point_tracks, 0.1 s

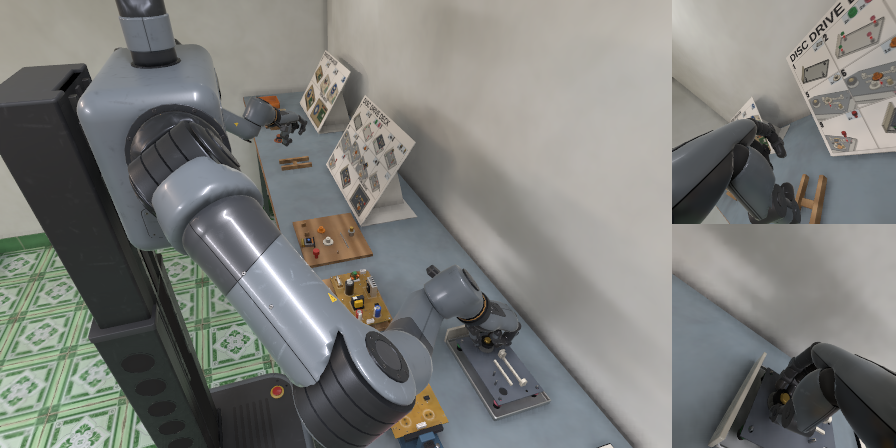R 313 239 793, 7 79 61, 98 -17 11, 19, tips 17 28 124, 25 63 124, 6 65 125, -14 43 56. L -147 -306 1359, 11 56 82, -53 73 -43, 20, tips 17 -21 108, 26 -71 109, 6 -44 74, -13 -40 66. Base. Camera 714, 0 -80 -60
0: (496.4, 299.1, 0.721)
1: (476.8, 339.9, 0.791)
2: (494.5, 336.0, 0.796)
3: (0.017, 0.028, 0.124)
4: (0.025, 0.063, 0.124)
5: (0.006, 0.065, 0.125)
6: (-0.014, 0.043, 0.056)
10: (286.6, 110.0, 1.261)
11: (290.5, 140.7, 1.351)
12: (296.9, 133.6, 1.368)
13: (0.017, -0.021, 0.108)
14: (0.026, -0.071, 0.109)
15: (0.006, -0.044, 0.074)
16: (-0.013, -0.040, 0.066)
base: (0.000, 0.000, 0.000)

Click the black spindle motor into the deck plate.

0: (496.4, 299.5, 0.721)
1: (476.0, 340.4, 0.791)
2: (495.3, 336.1, 0.796)
3: (0.017, 0.026, 0.123)
4: (0.025, 0.066, 0.124)
5: (0.006, 0.067, 0.125)
6: (-0.014, 0.044, 0.056)
10: (286.6, 110.1, 1.261)
11: (290.5, 140.8, 1.351)
12: (297.0, 133.6, 1.368)
13: (0.017, -0.022, 0.108)
15: (0.006, -0.044, 0.075)
16: (-0.013, -0.041, 0.066)
